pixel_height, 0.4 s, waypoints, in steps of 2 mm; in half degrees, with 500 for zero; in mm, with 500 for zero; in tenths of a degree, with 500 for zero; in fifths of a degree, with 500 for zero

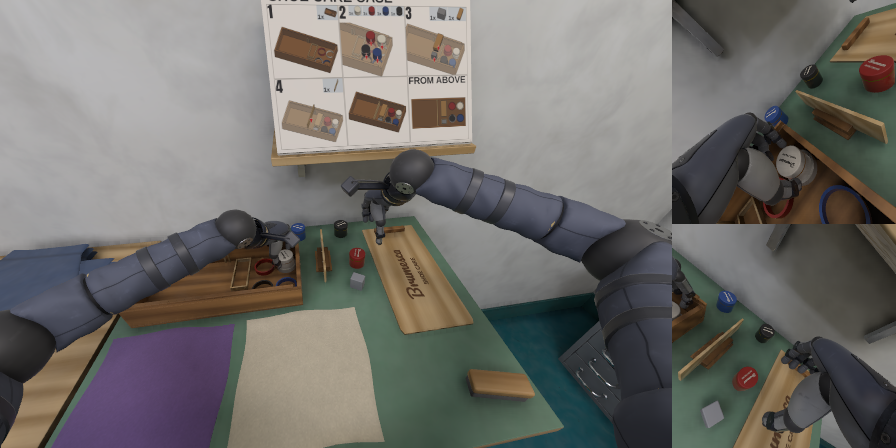R 91 381 493, 0 100 0, -20 0 98, 72, tips 15 3 124, 21 90 125, 4 90 125, -12 91 122, -27 92 108. L -140 470 493, 4 99 12, -24 13 -96, 31, tips 15 -15 124, 15 -78 126, 6 -44 69, -10 -40 62, -22 -40 55. Base. Head -11 37. Camera 1323, 0 60 80, 100 0 0

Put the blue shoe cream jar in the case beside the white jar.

R372227471500500500501t500500500i500500500m500501500r500500500l500500500 L285225457504478481512t500510500i500490500m500500505r500500503l501501504 B500500500
